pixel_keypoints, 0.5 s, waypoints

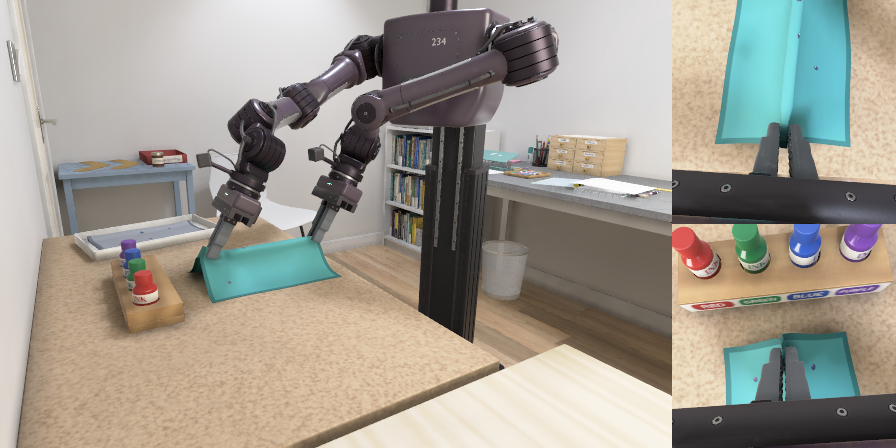R -227 51 835, -44 90 -1, -49 -23 84, 3. L -42 23 935, -44 90 0, -49 -24 84, 9. Base. Camera 335, 0 -96 -27

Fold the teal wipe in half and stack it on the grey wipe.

R401355462373448459370444466 L505351467476431464481433469
